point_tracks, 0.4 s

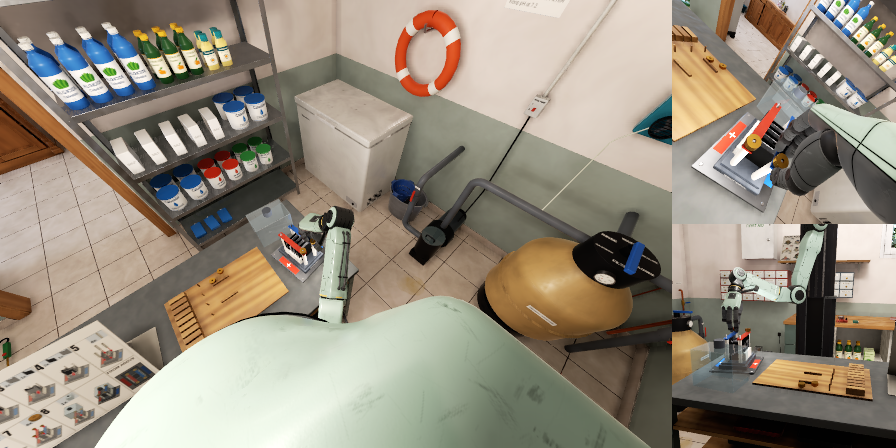R -95 65 908, 0 57 82, -78 -51 36, 27, tips 20 33 149, 31 79 150, 8 79 150, -13 49 79. Base. Camera 940, 0 -58 -82
0: (308.6, 222.2, 0.809)
1: (316.0, 242.3, 0.899)
2: (307.3, 236.0, 0.916)
3: (0.020, 0.033, 0.149)
4: (0.031, 0.079, 0.150)
5: (0.008, 0.079, 0.150)
6: (-0.013, 0.049, 0.079)
base: (0.000, 0.000, 0.000)

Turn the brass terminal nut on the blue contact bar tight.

0: (308.6, 222.0, 0.810)
1: (316.3, 239.4, 0.907)
2: (306.9, 239.0, 0.909)
3: (0.020, 0.035, 0.149)
4: (0.031, 0.073, 0.150)
5: (0.008, 0.074, 0.150)
